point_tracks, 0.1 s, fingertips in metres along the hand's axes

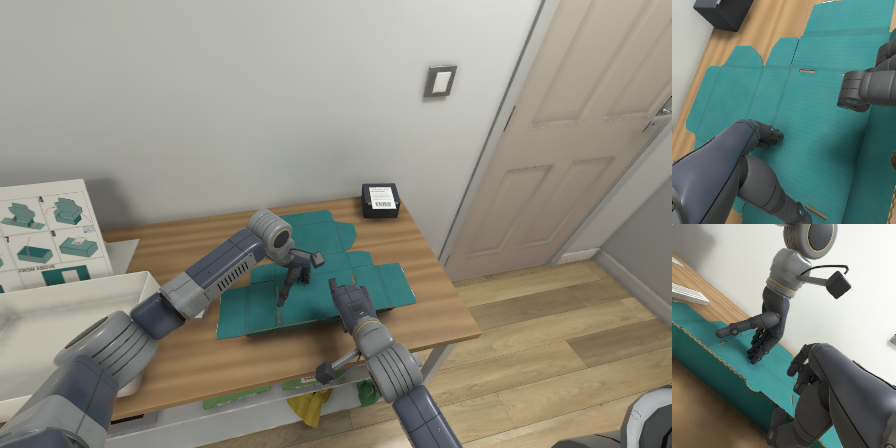R 4 193 651, -18 30 94, -31 -92 23, 28, tips 16 17 107, 16 77 108, 6 44 74, -10 40 66, -22 39 59. L -109 171 718, -19 90 39, -41 29 -86, 96, tips 15 12 123, 21 -106 124, 4 -105 125, -13 -107 122, -28 -104 102. Base. Camera 658, 0 -72 -69
0: (348.3, 304.0, 0.538)
1: (340.0, 315.3, 0.645)
2: (333.5, 294.9, 0.656)
3 thumb: (0.016, 0.017, 0.107)
4 index: (0.016, 0.077, 0.108)
5 middle: (0.006, 0.044, 0.074)
6 ring: (-0.010, 0.040, 0.066)
7 little: (-0.022, 0.039, 0.059)
10: (299.3, 249.0, 0.671)
11: (280.0, 300.7, 0.668)
12: (304.5, 278.5, 0.768)
13 thumb: (0.015, 0.012, 0.123)
14 index: (0.021, -0.106, 0.124)
15 middle: (0.004, -0.105, 0.125)
16 ring: (-0.013, -0.107, 0.122)
17 little: (-0.028, -0.104, 0.102)
base: (0.000, 0.000, 0.000)

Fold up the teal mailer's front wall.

0: (343.6, 286.1, 0.571)
1: (337.7, 304.8, 0.671)
2: (330.3, 286.4, 0.686)
3 thumb: (0.015, 0.017, 0.106)
7 little: (-0.021, 0.039, 0.060)
10: (302.9, 247.6, 0.684)
11: (281.0, 298.9, 0.665)
12: (304.6, 281.4, 0.770)
15 middle: (0.005, -0.098, 0.128)
